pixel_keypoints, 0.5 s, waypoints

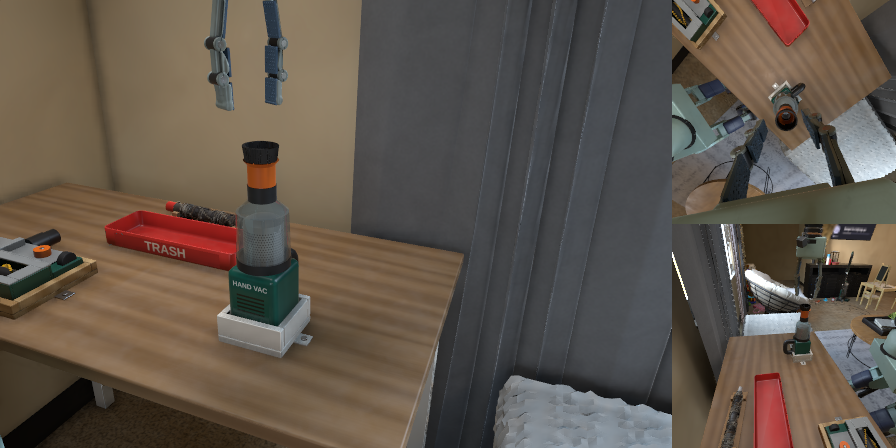R -111 -173 633, -3 92 39, 73 -25 63, 62. Base. Camera 448, 3 -92 -39

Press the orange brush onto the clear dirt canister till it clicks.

R382135558361277555413273551 B500500500
